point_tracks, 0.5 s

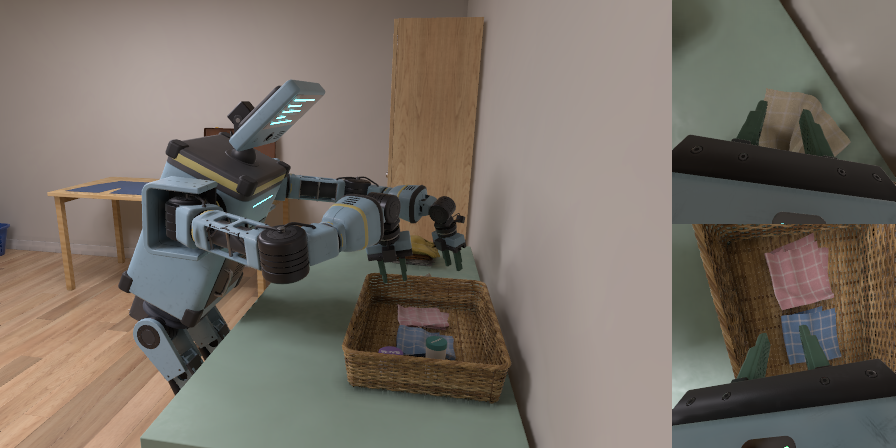R 153 136 1262, 21 84 49, 98 -14 -17, 40. L 400 138 1646, 27 89 38, 48 22 -85, 43. Base. Camera 622, 1 -97 -25
0: (386.3, 237.1, 1.203)
1: (382.2, 276.7, 1.267)
2: (405.0, 273.8, 1.257)
10: (446.2, 232.5, 1.600)
11: (459.1, 266.2, 1.619)
12: (446.3, 260.9, 1.673)
base: (0.000, 0.000, 0.000)

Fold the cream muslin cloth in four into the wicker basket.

0: (386.5, 237.2, 1.203)
1: (382.3, 276.8, 1.267)
2: (405.1, 274.0, 1.257)
10: (447.9, 245.6, 1.622)
11: (459.9, 279.2, 1.639)
12: (447.5, 273.3, 1.694)
